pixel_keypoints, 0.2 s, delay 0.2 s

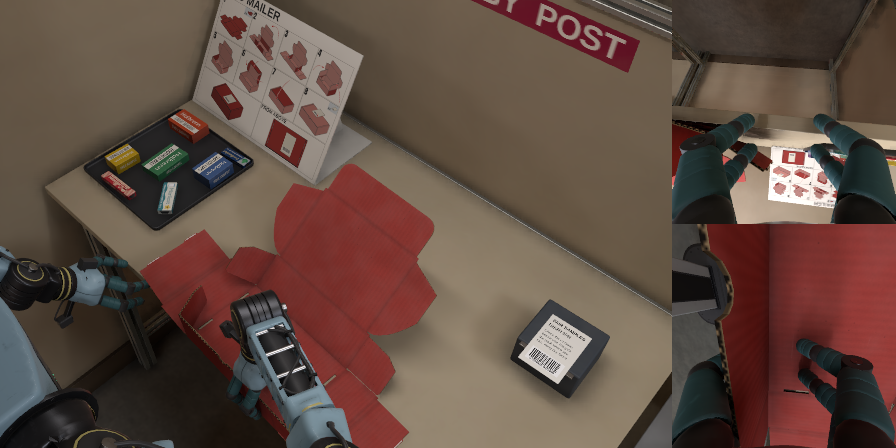R -125 291 1206, -4 70 72, 68 -51 53, 36, tips 19 -32 131, 19 20 129, -19 23 129, -19 -31 131. L -399 112 1365, 58 5 81, -71 -47 53, 61, tips 19 38 132, 19 -38 131, -19 -38 131, -19 39 131. Base. Camera 1919, 0 -65 -76

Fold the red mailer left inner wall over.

R426695504412774500441736506t500501500i500515502m500510502r500499500 L246527444288555448311579430t500508500i500493500m500493500r500507500 B500500500
